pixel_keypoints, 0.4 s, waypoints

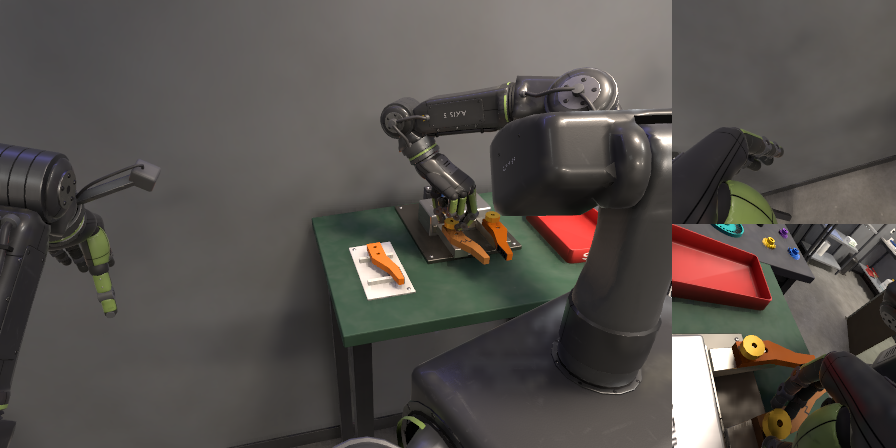R 226 -8 887, 6 85 52, 81 26 -52, 22, tips 15 29 124, 23 67 126, 6 65 125, -10 40 66, -22 39 59. L -308 79 606, 6 85 52, 46 44 -77, 96, tips 15 12 123, 21 -106 124, 4 -106 125, -13 -107 122, -28 -104 102. Base. Camera 545, -6 -85 -52

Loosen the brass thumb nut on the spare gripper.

R618409500607493488620492512t501519494i499491498m500494497r500500495l501501497 L239469500274623500269553500 B500500500
